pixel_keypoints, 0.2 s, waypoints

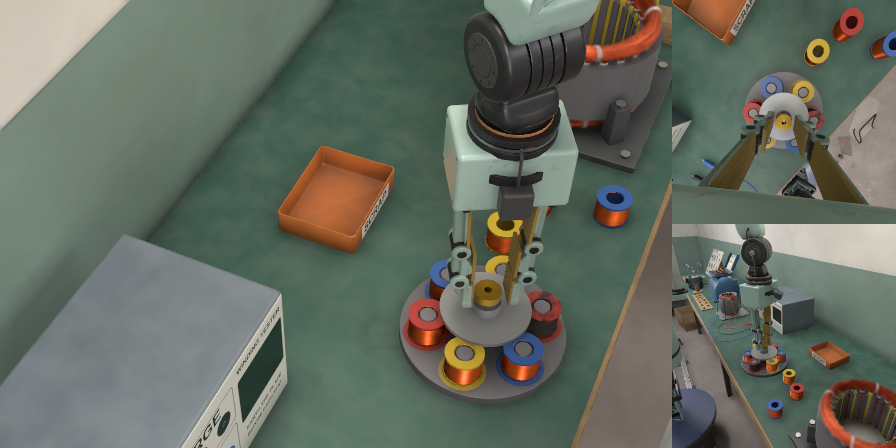R 176 67 1249, 1 68 74, 100 -6 4, 40. Camera 1066, -1 -68 -74

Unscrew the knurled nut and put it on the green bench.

R662480500625578505677595494
